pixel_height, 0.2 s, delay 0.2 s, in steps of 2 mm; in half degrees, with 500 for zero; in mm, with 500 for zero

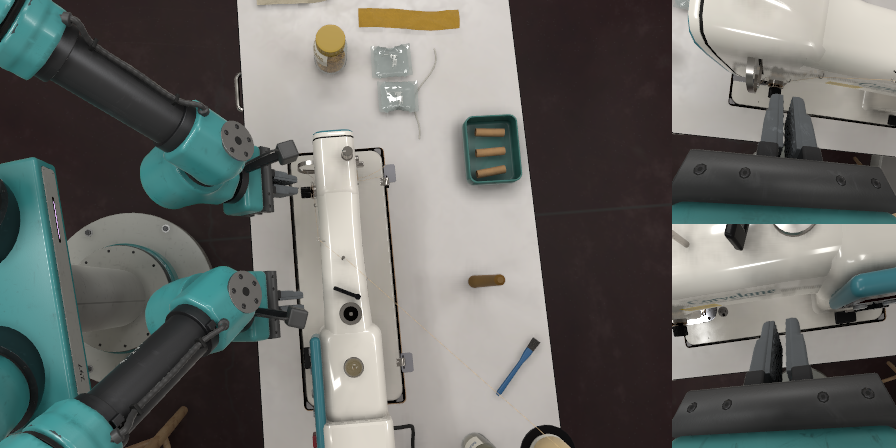R -64 868 -17, 62 78 5, 8 0 -100, 8. L -74 858 161, 63 78 4, 8 -1 -100, 7. Camera 1834, 1 99 12, 100 -1 0

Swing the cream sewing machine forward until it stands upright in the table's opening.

R249321504500500495558 L241168508500500495558
